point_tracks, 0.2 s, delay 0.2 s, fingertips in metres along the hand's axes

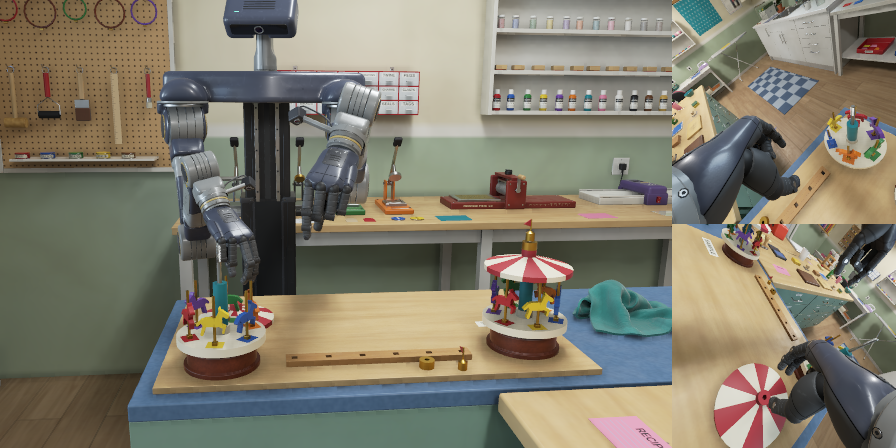R -196 101 1218, 1 98 19, 66 14 -74, 42, tips 15 19 124, 24 75 126, 6 76 125, -10 40 66, -21 39 60. L -38 6 1003, -18 95 25, 25 -20 95, 30, tips 15 -15 124, 15 -78 125, 6 -44 75, -9 -40 66, -21 -39 59. Base. Camera 470, 1 -98 -21
0: (236.1, 214.6, 1.194)
1: (230.8, 269.7, 1.240)
2: (247.1, 275.7, 1.195)
3 thumb: (0.015, 0.019, 0.124)
4 index: (0.024, 0.075, 0.126)
5 middle: (0.006, 0.076, 0.125)
6 ring: (-0.010, 0.040, 0.066)
7 little: (-0.021, 0.039, 0.060)
10: (324.5, 156.3, 0.973)
11: (316.2, 223.5, 1.026)
12: (307.7, 229.7, 0.979)
13 thumb: (0.015, -0.015, 0.124)
14 index: (0.015, -0.078, 0.125)
15 middle: (0.006, -0.044, 0.075)
16 ring: (-0.009, -0.040, 0.066)
17 little: (-0.021, -0.039, 0.059)
base: (0.000, 0.000, 0.000)

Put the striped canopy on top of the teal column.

0: (231.6, 233.4, 1.208)
1: (227.4, 287.0, 1.256)
2: (241.5, 294.3, 1.205)
3 thumb: (0.015, 0.017, 0.124)
4 index: (0.024, 0.076, 0.125)
5 middle: (0.006, 0.076, 0.126)
10: (324.2, 156.4, 0.973)
11: (316.0, 223.6, 1.026)
12: (307.6, 229.8, 0.979)
13 thumb: (0.015, -0.016, 0.124)
14 index: (0.015, -0.077, 0.125)
15 middle: (0.006, -0.043, 0.075)
16 ring: (-0.010, -0.040, 0.066)
